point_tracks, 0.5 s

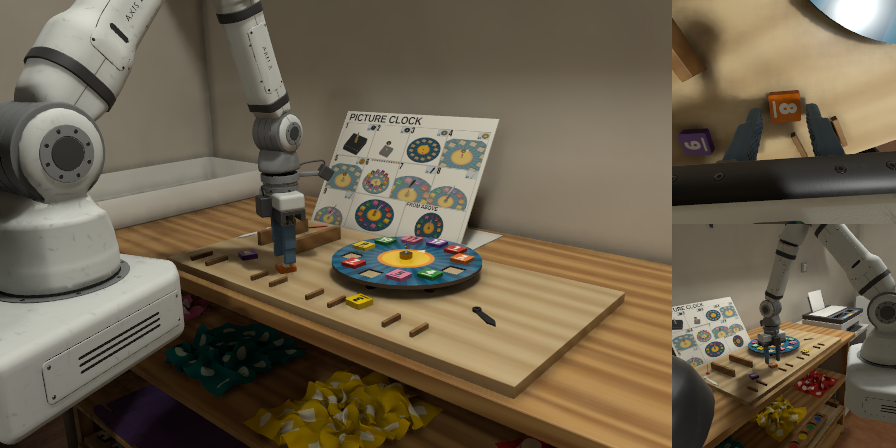R -95 54 1113, 3 96 28, 44 24 -87, 42. Base. Camera 1201, -3 -96 -27
0: (279.9, 188.9, 1.080)
1: (277.5, 247.5, 1.140)
2: (289.7, 256.9, 1.087)
base: (0.000, 0.000, 0.000)

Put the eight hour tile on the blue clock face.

0: (280.8, 197.5, 1.084)
1: (278.5, 255.5, 1.144)
2: (290.4, 265.2, 1.090)
